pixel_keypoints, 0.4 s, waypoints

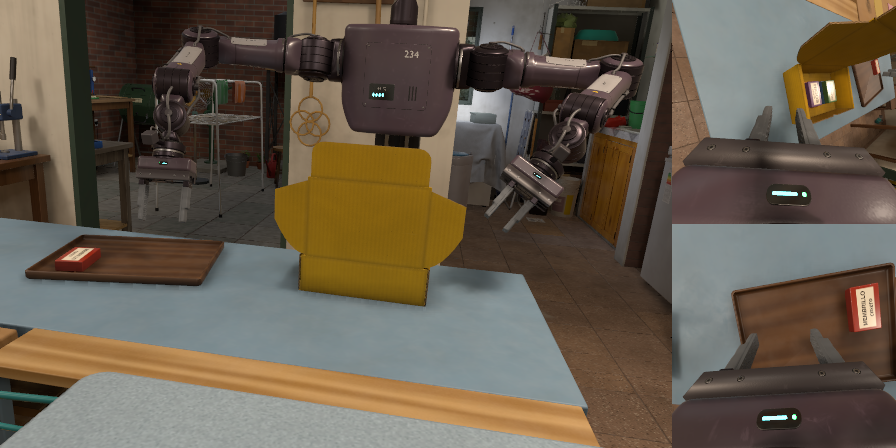R -363 -17 1087, -6 99 -11, -100 -6 4, 75. L 321 -10 1020, -67 73 -7, -72 -64 27, 33. Base. Camera 1200, 6 -96 -26

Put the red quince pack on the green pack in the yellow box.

R251408482267494479221490474 L700425500 B500500500
